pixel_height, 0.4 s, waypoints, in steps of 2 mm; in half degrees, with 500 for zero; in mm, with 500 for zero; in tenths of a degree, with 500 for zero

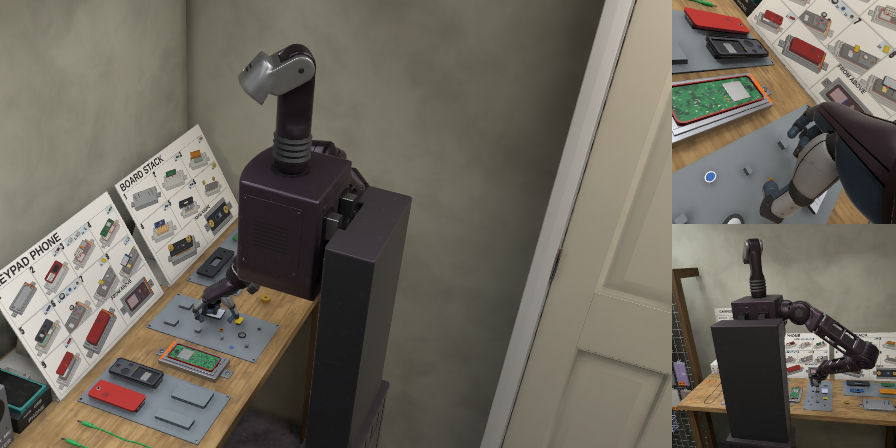R -179 1184 1418, 3 99 -13, -100 2 -7, 36, tips 12 6 94, 13 73 95, 5 36 63, -9 34 55, -18 33 50. Base. Camera 2077, 5 53 85, 100 -9 0

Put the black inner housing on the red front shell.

R184336447495448499499t500500500i500500500m500500499l501500500 B500500500
